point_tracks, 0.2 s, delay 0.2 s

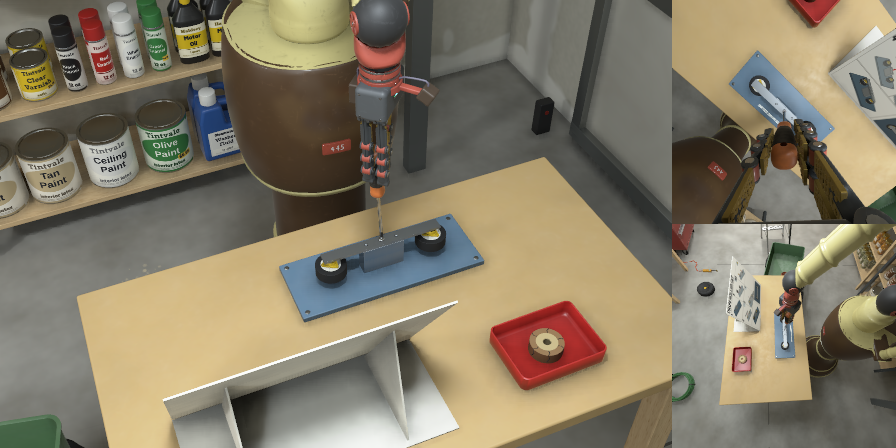R 75 -98 1410, 4 72 69, -37 65 -66, 30. Base. Camera 1166, -4 -71 -70
0: (379.1, 106.0, 1.327)
1: (384.6, 155.5, 1.427)
2: (374.4, 173.7, 1.393)
base: (0.000, 0.000, 0.000)

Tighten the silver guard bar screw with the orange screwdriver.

0: (378.7, 106.8, 1.324)
1: (372.2, 158.7, 1.420)
2: (385.8, 171.7, 1.395)
